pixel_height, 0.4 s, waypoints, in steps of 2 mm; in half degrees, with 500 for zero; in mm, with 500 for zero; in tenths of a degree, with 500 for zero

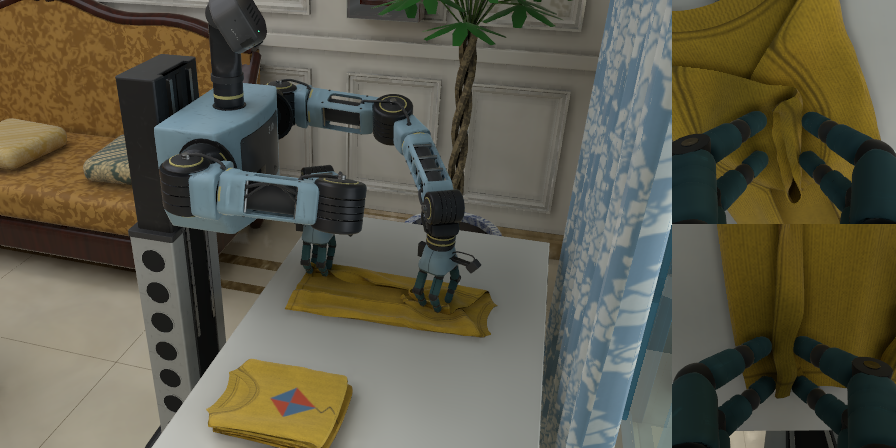R -38 838 1345, 0 100 0, -29 0 -96, 15, tips 18 -17 130, 19 14 129, -19 14 129, -19 -15 129. L 215 829 1204, 0 100 0, -63 0 -78, 26, tips 18 21 131, 19 -21 131, -19 -21 131, -19 21 131. Base. Camera 1623, 0 47 88, 100 0 0

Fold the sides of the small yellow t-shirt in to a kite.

R317267392500500500497t500501501i500498500m500499500r500501500 L434298397500500500499t500500500i500500500m500500500r500500499 B500500500
